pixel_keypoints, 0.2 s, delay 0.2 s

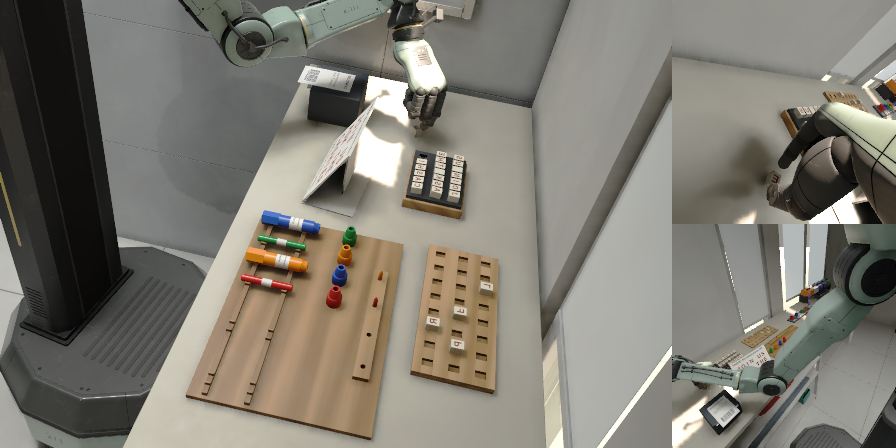R 178 -228 1419, -11 73 67, 44 64 -63, 12, tips 20 34 148, 20 78 150, 8 52 90, -13 48 79. Base. Camera 805, 11 -74 -67

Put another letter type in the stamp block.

R591273504575340505584355502t500500500i500500500m500500501r500501500 B500500500
